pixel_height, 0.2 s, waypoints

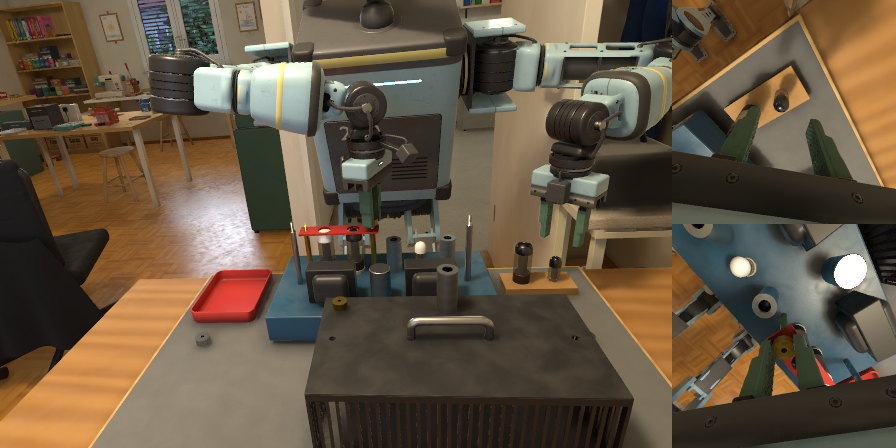R 36 325 737, 0 100 0, -48 0 -88, 21. L 383 384 717, 0 100 0, 62 0 -78, 50. Base. Camera 691, -4 41 91, 100 9 0

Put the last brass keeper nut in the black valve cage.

R371217365500494500479 L560234307 B500500500
